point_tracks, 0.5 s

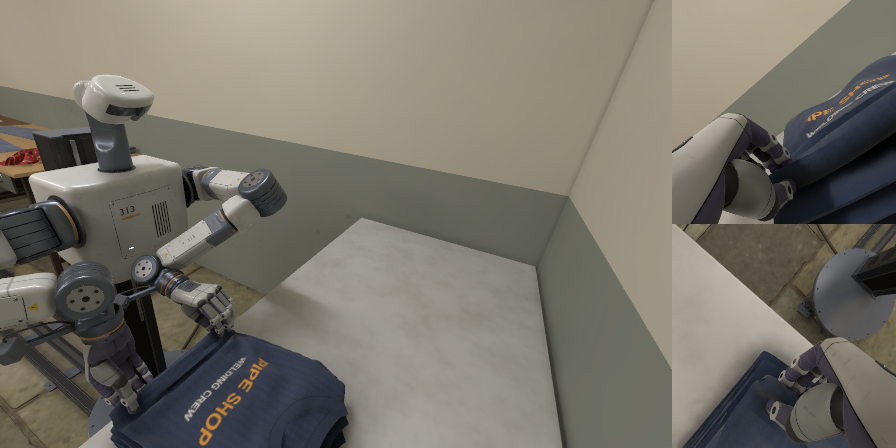R -348 311 521, 59 80 5, -69 48 55, 5, tips 20 41 123, 20 62 126, 4 60 124, -13 58 122, -28 58 109. L -265 243 682, 52 85 11, -75 39 53, 5, tips 12 -41 122, 20 -60 125, 4 -61 125, -13 -57 123, -28 -57 110. Base. Camera 615, 8 -90 -42
0: (88.8, 349.4, 0.515)
1: (135.2, 403.1, 0.514)
2: (130.6, 405.2, 0.528)
3: (0.020, 0.041, 0.123)
4: (0.020, 0.062, 0.126)
5: (0.004, 0.060, 0.124)
6: (-0.013, 0.058, 0.122)
7: (-0.028, 0.058, 0.109)
10: (186.8, 287.0, 0.669)
11: (214.2, 332.1, 0.688)
12: (220.3, 329.9, 0.675)
13: (0.012, -0.041, 0.122)
14: (0.020, -0.060, 0.125)
15: (0.004, -0.061, 0.125)
16: (-0.013, -0.057, 0.123)
17: (-0.028, -0.057, 0.110)
base: (0.000, 0.000, 0.000)

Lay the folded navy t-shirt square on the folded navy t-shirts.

0: (90.2, 351.5, 0.517)
1: (135.9, 405.3, 0.517)
2: (132.2, 407.0, 0.528)
3: (0.018, 0.062, 0.113)
4: (0.020, 0.045, 0.119)
5: (0.005, 0.055, 0.123)
6: (-0.012, 0.057, 0.122)
10: (187.9, 289.9, 0.671)
11: (215.8, 334.6, 0.689)
12: (220.8, 332.9, 0.679)
13: (0.018, -0.062, 0.112)
14: (0.020, -0.045, 0.119)
15: (0.005, -0.054, 0.122)
16: (-0.012, -0.056, 0.121)
